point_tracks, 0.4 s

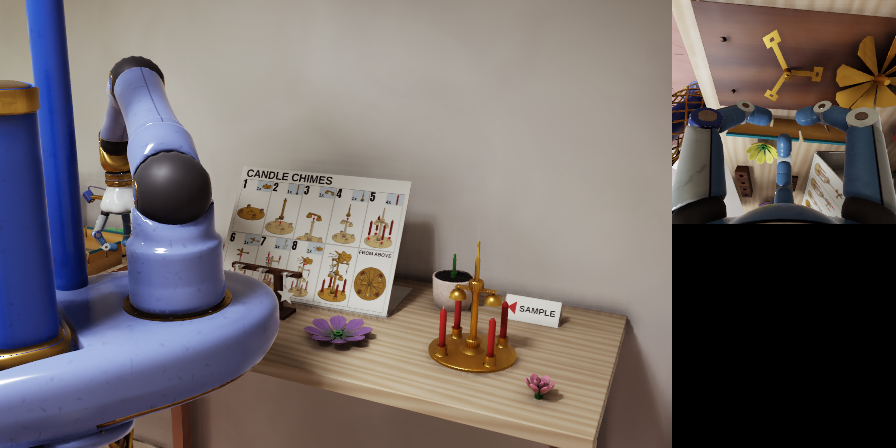R -479 57 1645, 0 97 25, 79 -15 59, 30, tips 0 -23 132, 20 11 132, -20 12 132. Base. Camera 598, 1 -96 -27
0: (119.8, 196.3, 1.614)
1: (113.0, 250.0, 1.630)
2: (134.2, 246.1, 1.660)
3: (0.000, -0.023, 0.132)
4: (0.020, 0.011, 0.132)
5: (-0.020, 0.012, 0.132)
base: (0.000, 0.000, 0.000)

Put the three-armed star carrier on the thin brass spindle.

0: (110.1, 210.1, 1.640)
1: (103.4, 262.6, 1.657)
2: (124.4, 258.6, 1.686)
4: (0.019, 0.012, 0.133)
